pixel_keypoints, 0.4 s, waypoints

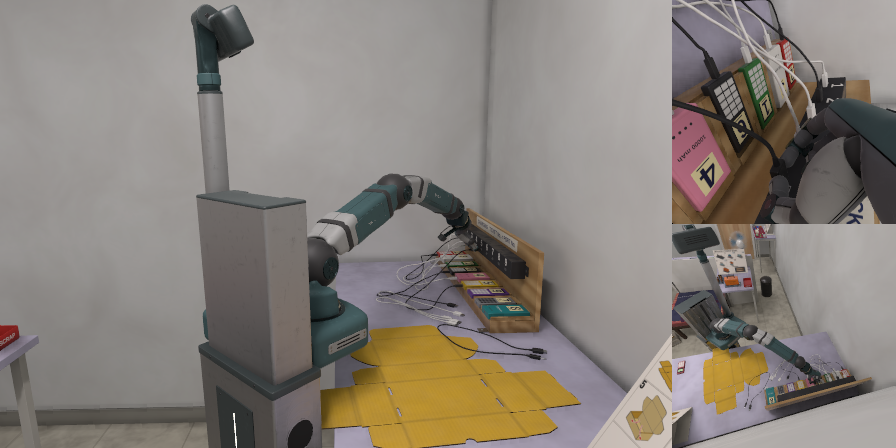R 497 94 1640, 63 76 14, 1 -18 98, 5, tips 17 32 107, 19 60 108, 7 45 63. Base. Camera 580, -3 -98 -20

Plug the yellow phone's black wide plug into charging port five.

R619499500640538503638536497t501520488i503482488m500500501 B500500500
